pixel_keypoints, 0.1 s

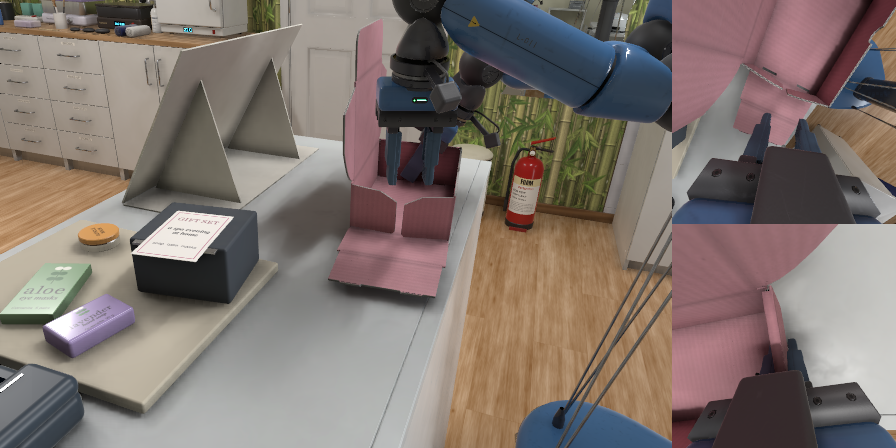R 140 -98 993, -46 74 49, 25 -42 87, 13. L 98 -68 708, -1 85 52, 100 -1 2, 37. Base. Camera 381, 3 -90 -44

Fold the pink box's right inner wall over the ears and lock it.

R600326510564411512565404503 L580296447581426468560431460 B500500500
